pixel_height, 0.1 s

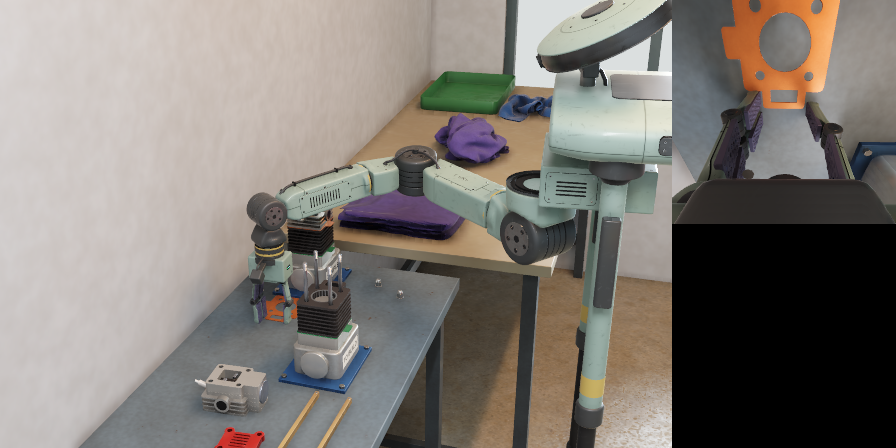R -167 973 1727, 0 100 -1, 94 -1 -33, 51. Base. Camera 992, -1 40 92, 100 3 0

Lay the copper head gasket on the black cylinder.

R274310022501502499499 B500500500
